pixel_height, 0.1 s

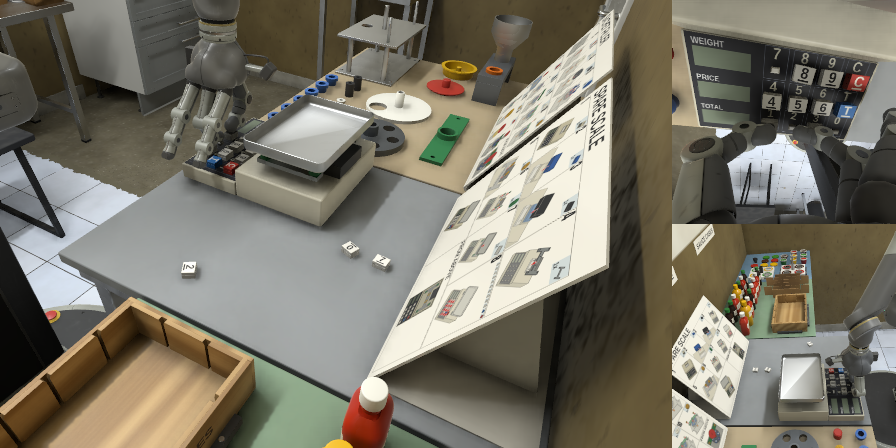R -180 421 769, -1 100 -5, -36 -5 -93, 19, tips 0 -21 156, 30 124 157, 0 21 160, -30 124 157. Camera 470, 4 63 78, 100 -7 0

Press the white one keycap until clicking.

R224141037499500501502t500498502m500500500r500500500
